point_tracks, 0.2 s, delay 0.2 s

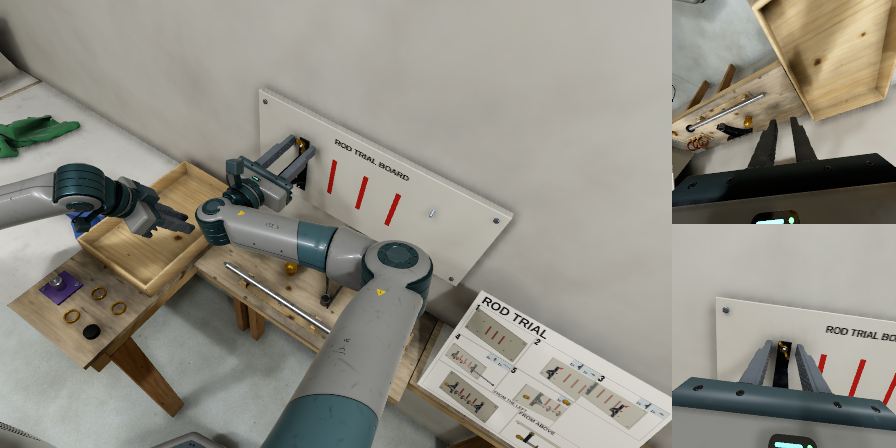R -80 -170 838, 52 -64 57, 84 49 -21, 44. L -358 -1 896, 34 24 91, -62 -67 41, 25. Base. Camera 951, 14 -60 -79
0: (265.5, 177.1, 0.770)
1: (287.3, 139.7, 0.845)
2: (311.0, 152.6, 0.831)
10: (143.0, 208.5, 0.787)
11: (179.4, 216.3, 0.906)
12: (187.9, 228.9, 0.887)
base: (0.000, 0.000, 0.000)

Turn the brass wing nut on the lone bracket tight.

0: (265.9, 176.9, 0.770)
1: (294.4, 143.6, 0.842)
2: (304.4, 148.9, 0.836)
10: (143.1, 208.6, 0.787)
11: (179.5, 216.3, 0.905)
12: (188.1, 229.0, 0.887)
